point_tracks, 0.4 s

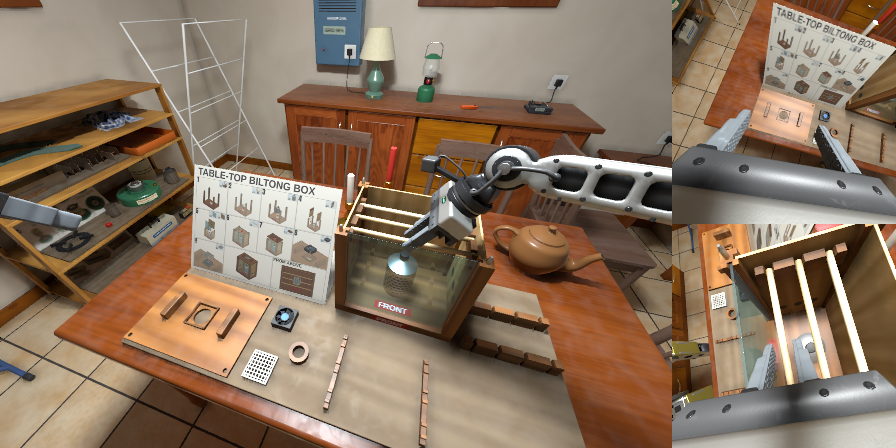R 149 31 511, -50 54 68, 31 -61 72, 26. L -383 -11 325, 13 26 96, 98 14 -17, 90. Base. Camera 609, 0 -76 -65
0: (460.1, 202.7, 0.430)
1: (408.7, 246.1, 0.494)
2: (411.1, 231.0, 0.527)
10: (-149.2, 171.8, 0.210)
11: (68.4, 220.5, 0.316)
12: (1.0, 208.6, 0.334)
base: (0.000, 0.000, 0.000)

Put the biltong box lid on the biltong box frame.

0: (487.7, 176.8, 0.378)
1: (425.0, 225.8, 0.449)
2: (429.2, 211.1, 0.480)
10: (-99.5, 194.5, 0.236)
11: (86.1, 232.8, 0.342)
12: (23.4, 220.7, 0.361)
